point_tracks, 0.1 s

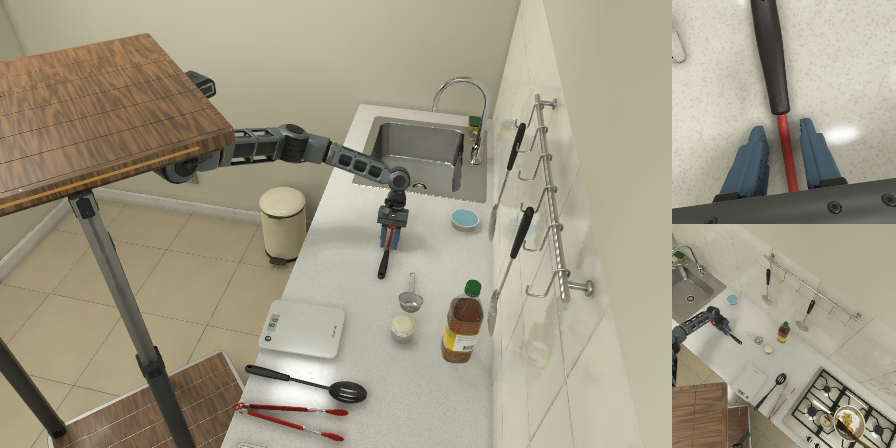R 175 67 1669, -11 94 31, -97 -17 17, 32. Camera 1179, 1 -75 -67
0: (393.1, 208.7, 1.632)
1: (395.7, 244.6, 1.665)
2: (380.2, 241.9, 1.673)

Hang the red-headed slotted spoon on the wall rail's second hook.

0: (392.9, 208.7, 1.631)
1: (390.9, 243.7, 1.667)
2: (384.9, 242.7, 1.670)
